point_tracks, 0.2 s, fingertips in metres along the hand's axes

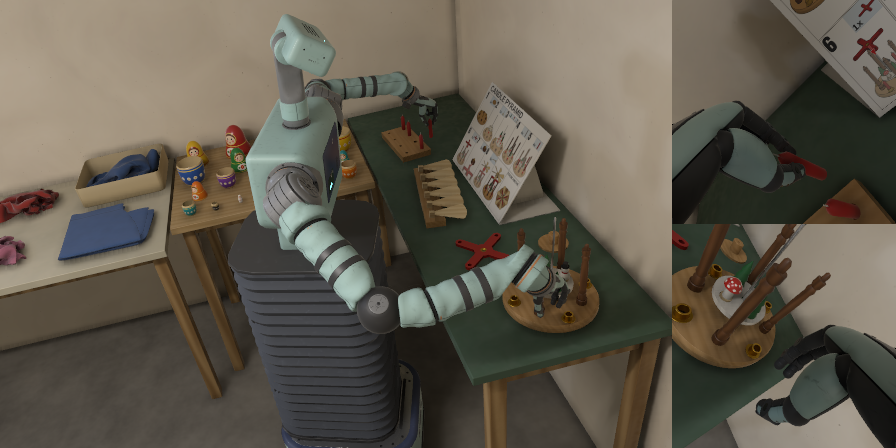R 460 180 1294, 15 81 57, 81 -43 40, 35, tips 12 15 104, 18 63 106, 4 63 105. L 338 -364 2140, 20 79 58, -95 31 -9, 2, tips 13 -28 104, 14 -49 105, 6 -37 54. Base. Camera 1897, -16 -81 -57
0: (550.2, 263.5, 1.225)
1: (538.7, 312.5, 1.283)
2: (555.8, 299.9, 1.305)
3 thumb: (0.012, 0.015, 0.104)
4 index: (0.018, 0.063, 0.106)
5 middle: (0.004, 0.063, 0.105)
10: (425.5, 90.6, 2.071)
11: (426.4, 122.3, 2.139)
12: (432.2, 120.5, 2.141)
13 thumb: (0.013, -0.028, 0.104)
14 index: (0.014, -0.049, 0.105)
15 middle: (0.006, -0.037, 0.054)
base: (0.000, 0.000, 0.000)

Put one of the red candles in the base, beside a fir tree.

0: (550.0, 263.6, 1.225)
1: (538.5, 312.4, 1.283)
2: (555.6, 300.0, 1.305)
3 thumb: (0.013, 0.015, 0.104)
10: (433.5, 91.8, 2.026)
11: (434.7, 124.1, 2.094)
12: (440.1, 122.6, 2.094)
13 thumb: (0.014, -0.038, 0.101)
14 index: (0.015, -0.038, 0.102)
15 middle: (0.006, -0.038, 0.053)
